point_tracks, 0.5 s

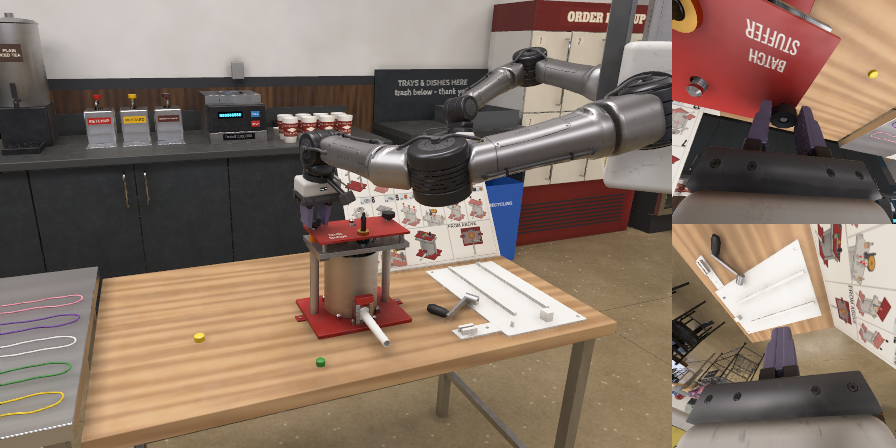R 352 -151 1459, 1 100 5, -8 -5 100, 0. L -49 -12 1181, -9 88 46, -86 16 -48, 31. Base. Camera 631, 1 -95 -33
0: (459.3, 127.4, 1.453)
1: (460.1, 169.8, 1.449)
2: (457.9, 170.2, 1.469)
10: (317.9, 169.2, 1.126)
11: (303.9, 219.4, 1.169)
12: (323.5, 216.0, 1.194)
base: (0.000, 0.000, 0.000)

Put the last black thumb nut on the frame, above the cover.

0: (459.3, 127.4, 1.452)
1: (460.1, 169.8, 1.449)
2: (457.9, 170.2, 1.469)
10: (317.8, 169.4, 1.125)
11: (300.7, 220.1, 1.165)
12: (326.1, 215.6, 1.196)
